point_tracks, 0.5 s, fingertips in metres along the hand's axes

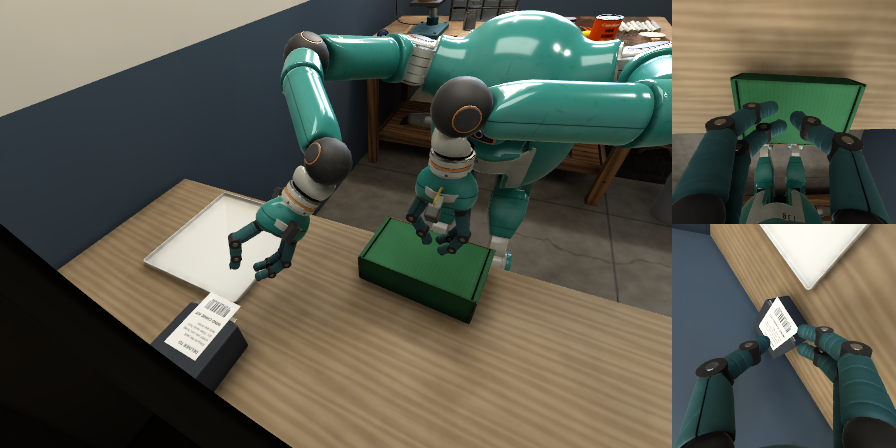R -153 73 569, -61 71 35, 73 33 60, 30, tips 0 -24 146, 12 23 147, -12 23 147. L 174 28 557, 8 73 67, -85 -31 43, 8, tips 0 16 146, 12 -15 147, -12 -4 146. Base. Camera 576, -8 -73 -67
0: (285.8, 215.4, 0.527)
1: (235.5, 260.9, 0.554)
2: (260.5, 267.9, 0.584)
3 thumb: (0.000, -0.024, 0.146)
4 index: (0.012, 0.023, 0.147)
5 middle: (-0.012, 0.023, 0.147)
10: (445.8, 182.3, 0.476)
11: (427.5, 236.5, 0.563)
12: (443.2, 241.7, 0.551)
13 thumb: (0.000, 0.016, 0.146)
14 index: (0.012, -0.015, 0.147)
15 middle: (-0.012, -0.004, 0.146)
base: (0.000, 0.000, 0.000)

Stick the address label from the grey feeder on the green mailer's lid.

0: (286.9, 226.7, 0.541)
1: (234.8, 268.9, 0.564)
2: (258.7, 276.3, 0.595)
4 index: (0.012, 0.023, 0.146)
5 middle: (-0.012, 0.022, 0.147)
10: (445.8, 182.3, 0.476)
11: (429.7, 237.2, 0.562)
12: (441.0, 241.0, 0.553)
13 thumb: (0.000, 0.006, 0.146)
14 index: (0.012, -0.005, 0.147)
